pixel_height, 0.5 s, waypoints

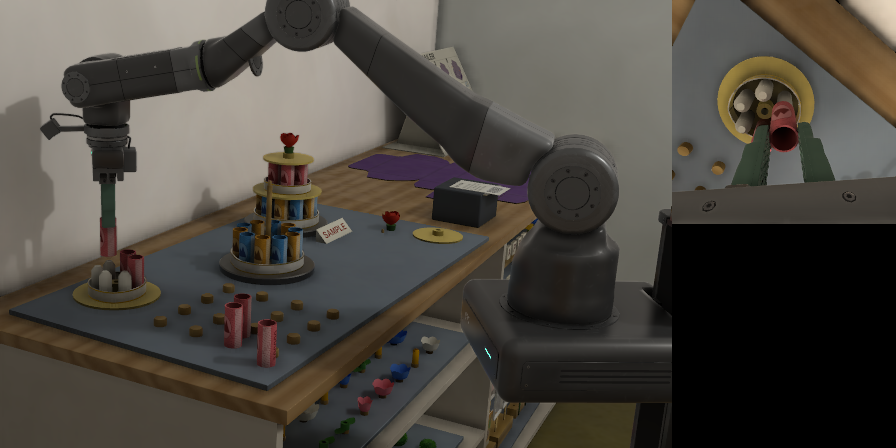R -345 461 1558, 0 100 0, -24 0 97, 24. Base. Camera 595, 1 28 96, 100 -5 0

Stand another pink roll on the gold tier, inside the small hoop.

R108244087500500500497
